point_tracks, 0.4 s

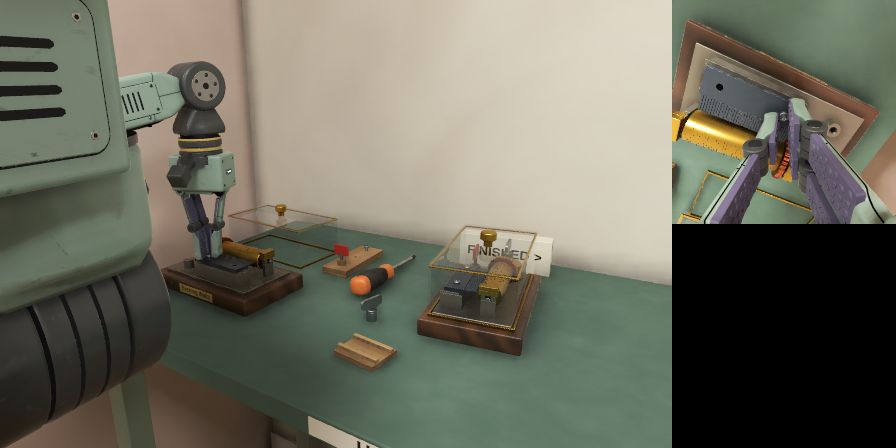R -201 35 789, 2 96 28, -98 -4 21, 8. Base. Camera 1143, -3 -96 -28
0: (202.1, 170.3, 0.756)
1: (217.3, 245.1, 0.786)
2: (201.3, 244.2, 0.792)
base: (0.000, 0.000, 0.000)

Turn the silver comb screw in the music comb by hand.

0: (199.3, 169.1, 0.755)
1: (217.2, 241.8, 0.796)
2: (195.8, 245.7, 0.779)
